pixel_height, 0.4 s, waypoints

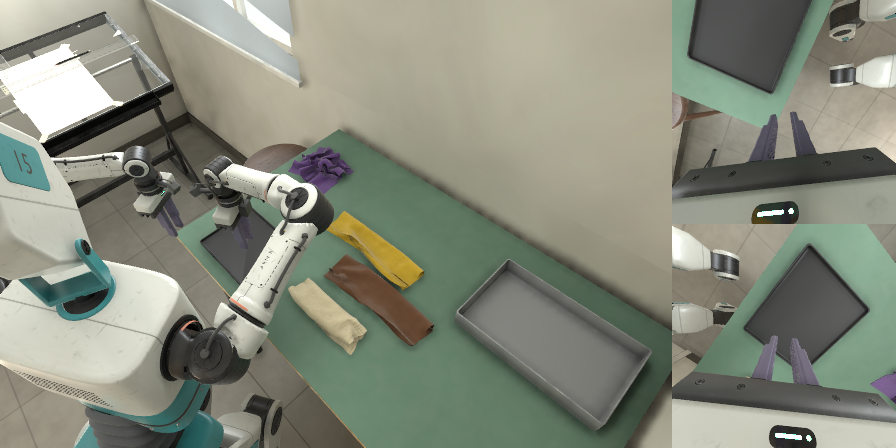R -325 933 755, 0 100 0, 26 0 97, 25. L -542 932 811, 1 100 0, -25 1 -97, 25. Base. Camera 1025, -6 76 65, 100 7 0

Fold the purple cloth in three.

R245239092500500500500 L175227093500500500500 B513500493
